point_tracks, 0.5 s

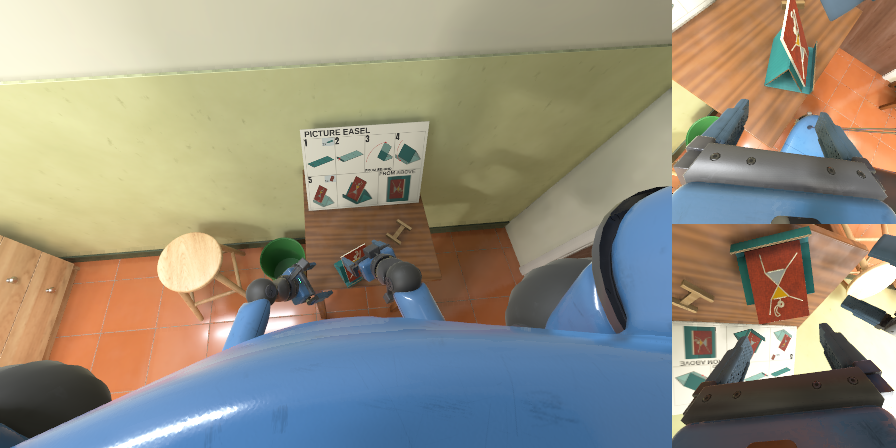R 74 87 830, -33 -15 93, -85 47 -23, 94. L -52 174 883, 59 1 81, 52 76 -38, 94. Base. Camera 1701, 0 -45 -89
0: (379.9, 264.3, 0.718)
1: (376.3, 243.3, 0.843)
2: (343.7, 262.4, 0.817)
10: (290.5, 285.6, 0.786)
11: (327.4, 294.9, 0.861)
12: (309.3, 264.0, 0.905)
base: (0.000, 0.000, 0.000)

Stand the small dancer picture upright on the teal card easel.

0: (388.0, 257.9, 0.682)
1: (382.9, 236.9, 0.807)
2: (349.1, 256.7, 0.781)
10: (290.4, 285.5, 0.786)
11: (327.3, 294.8, 0.861)
12: (309.2, 263.9, 0.905)
